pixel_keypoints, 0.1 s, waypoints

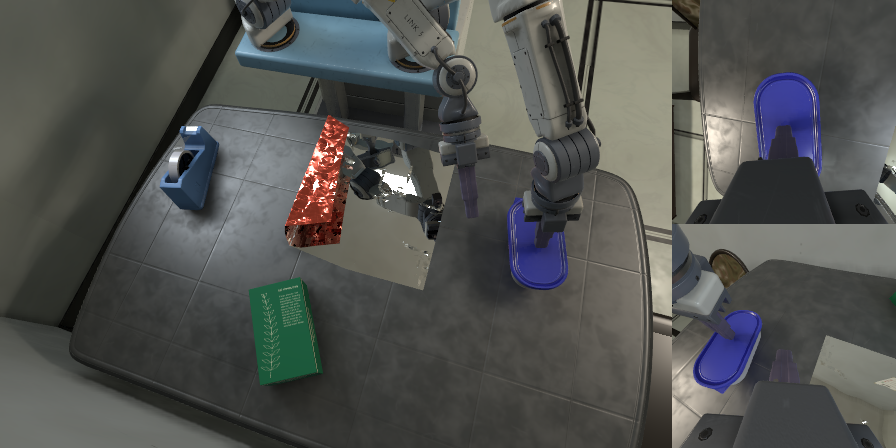R 256 -25 751, 23 92 31, -96 17 22, 0. L 386 32 748, 28 53 80, -95 3 31, 0. Camera 830, -14 -38 -91

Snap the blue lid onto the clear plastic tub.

R626386501639478501628480501 L711474515695527512707527513
